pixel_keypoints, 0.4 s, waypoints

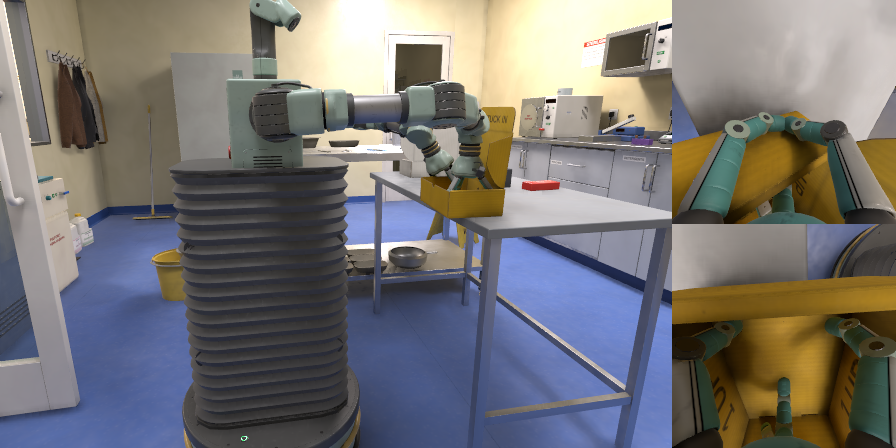R 382 -53 1205, 0 96 27, -89 -12 43, 102, tips 0 -60 147, 51 29 147, -50 29 146. L 401 -115 1373, 55 79 27, 62 -60 50, 3, tips 0 7 143, 6 -2 142, -12 -10 146. Base. Camera 1071, -1 -97 -25

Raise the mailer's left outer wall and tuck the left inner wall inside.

R630418504649482500604475503t500500500i500500500m500500501 L600402499617444497616447501t500491494i487506491m517514488 B500500500
